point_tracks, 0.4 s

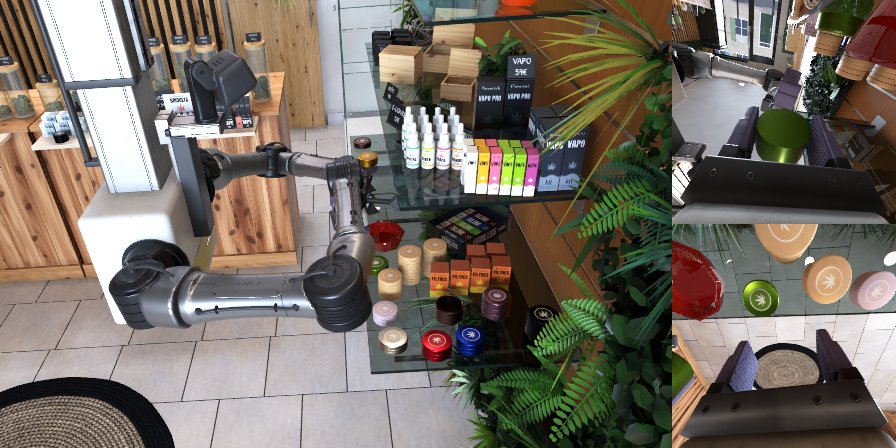R 51 42 1298, 18 80 57, 16 55 -82, 73. L 33 -43 1417, 2 56 -83, 100 -7 -2, 58. Camera 869, -6 -83 -56
0: (348.5, 197.7, 1.230)
1: (353.7, 229.9, 1.337)
2: (361.5, 253.4, 1.260)
10: (346.3, 181.6, 1.516)
11: (363.8, 204.7, 1.416)
12: (332.4, 206.8, 1.417)

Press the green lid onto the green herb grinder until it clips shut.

0: (363.5, 210.1, 1.288)
1: (361.2, 240.8, 1.394)
2: (378.2, 261.8, 1.322)
10: (346.4, 177.1, 1.537)
11: (361.4, 199.6, 1.437)
12: (334.7, 201.3, 1.438)
